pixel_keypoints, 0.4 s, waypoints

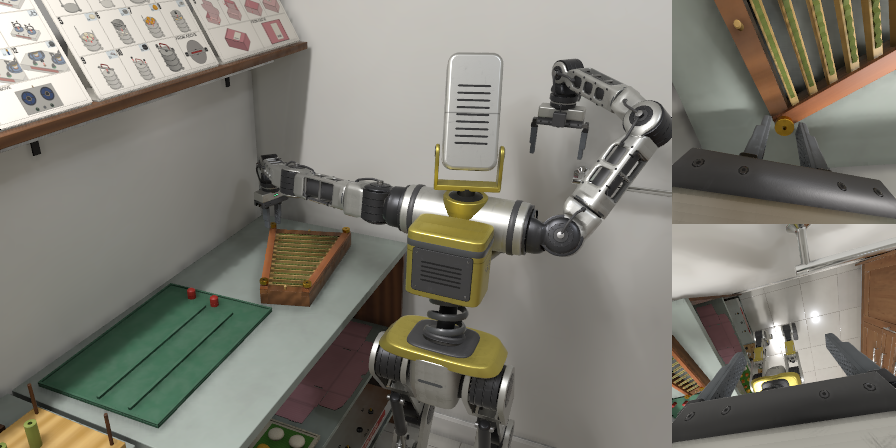R 583 -192 1647, 1 91 42, 90 18 -40, 110. L -214 -6 2107, 1 91 42, -69 31 -66, 35. Base. Camera 960, -1 -91 -42

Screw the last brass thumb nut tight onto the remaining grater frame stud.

R724324500 L434447500436502497436491503
